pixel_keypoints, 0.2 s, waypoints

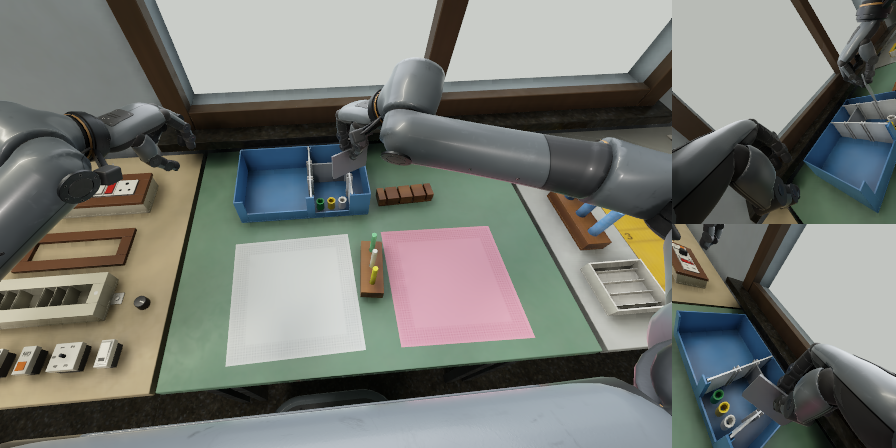R 31 -150 625, -3 52 85, -53 -73 42, 0, tips 17 39 123, 24 53 125, 6 53 124, -13 42 57. L -284 -129 550, 13 28 95, -36 91 -22, 30, tips 17 -23 124, 26 -70 125, 6 -70 124, -13 -41 67. Base. Camera 1363, 0 -56 -83

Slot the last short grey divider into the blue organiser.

R506314499505394499501383501t502518492i499488495m500493497r500500500 L291329500335412499350372501t500500501i500500500m500500500r500500500
